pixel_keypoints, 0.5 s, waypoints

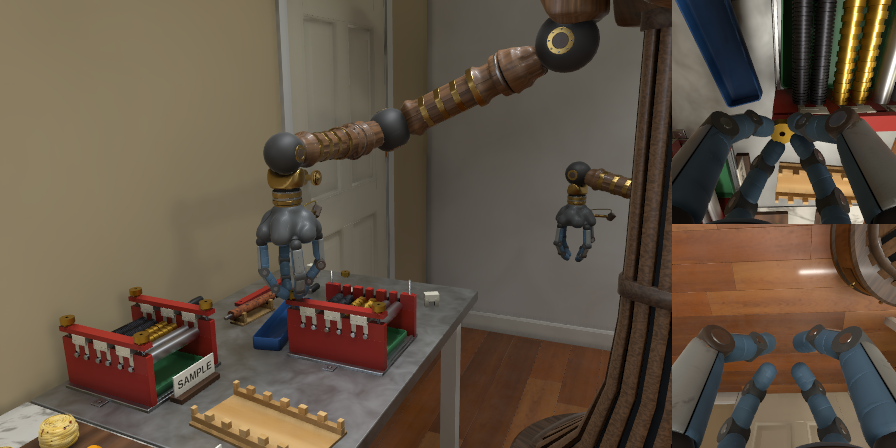R 819 106 1958, 4 97 24, -96 10 -25, 31, tips 0 -25 178, 26 0 179, 0 26 178, -26 0 179. L -89 135 1177, 4 97 23, 96 -10 26, 17, tips 0 19 179, 20 -8 178, -6 -18 178, -16 7 177. Base. Camera 1309, -3 -97 -23

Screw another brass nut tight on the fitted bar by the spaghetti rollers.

R737494500t500500500i500500500m500500500r500500500 L452511500466593501446596500t500504500i504500500m500496500r496500500 B500500500
